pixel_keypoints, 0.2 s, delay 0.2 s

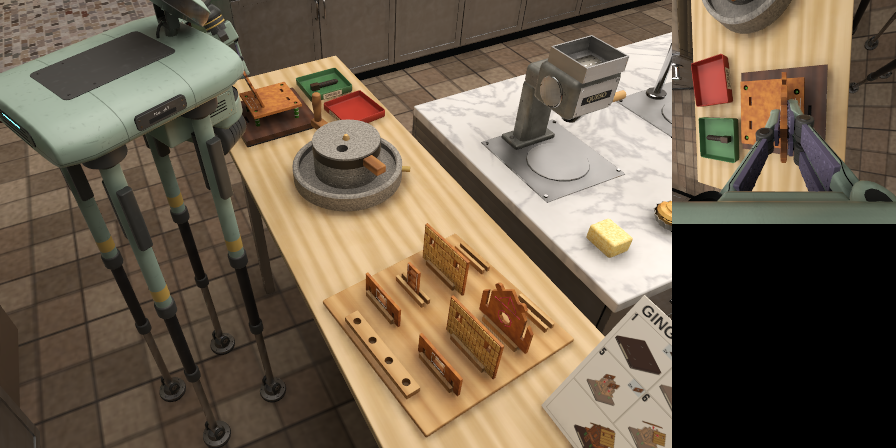R -289 -472 1744, 45 76 46, -85 52 -4, 7. Base. Camera 1045, -5 -72 -69

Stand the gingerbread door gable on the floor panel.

R386221502409272502404276502
